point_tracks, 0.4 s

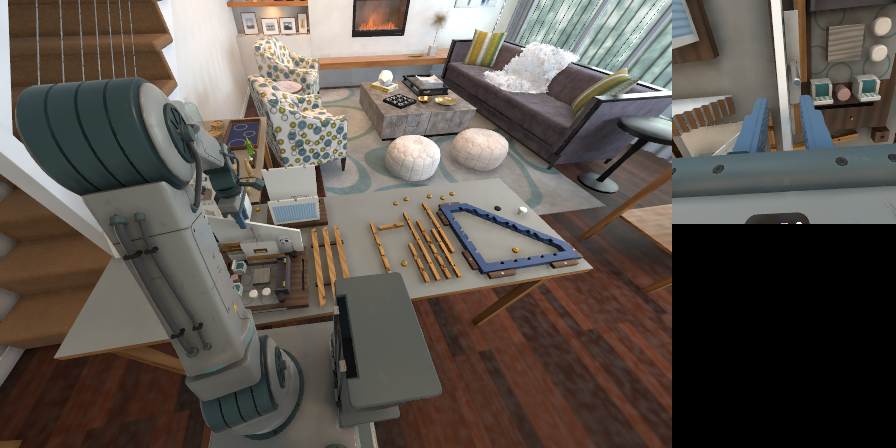R -292 -10 710, 1 66 75, 12 75 -66, 29. Base. Head -97 49. Camera 741, 0 -66 -75
0: (229.2, 190.7, 0.620)
1: (244.0, 214.2, 0.726)
2: (241.6, 225.5, 0.694)
base: (0.000, 0.000, 0.000)
head: (-1.692, 0.849)

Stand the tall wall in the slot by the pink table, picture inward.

0: (221.8, 161.0, 0.565)
1: (242.3, 188.2, 0.680)
2: (232.7, 205.6, 0.630)
head: (-1.691, 0.849)
